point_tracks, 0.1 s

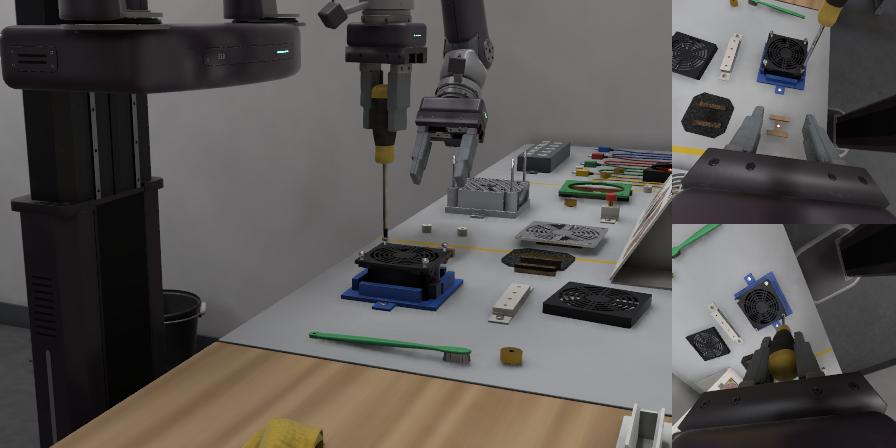R 63 -134 1125, 0 97 23, -76 -15 64, 30. L 148 -72 1257, -26 86 -43, -92 -8 39, 55. Base. Camera 1163, 0 -97 -23
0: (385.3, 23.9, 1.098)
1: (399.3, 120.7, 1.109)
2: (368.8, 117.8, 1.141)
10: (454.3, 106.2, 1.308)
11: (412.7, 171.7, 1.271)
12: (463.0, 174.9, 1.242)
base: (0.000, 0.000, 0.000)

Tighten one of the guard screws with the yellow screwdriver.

0: (385.6, 25.4, 1.099)
1: (387.1, 121.3, 1.118)
2: (380.8, 119.5, 1.136)
10: (454.3, 106.4, 1.308)
11: (412.7, 171.9, 1.271)
12: (462.9, 175.1, 1.242)
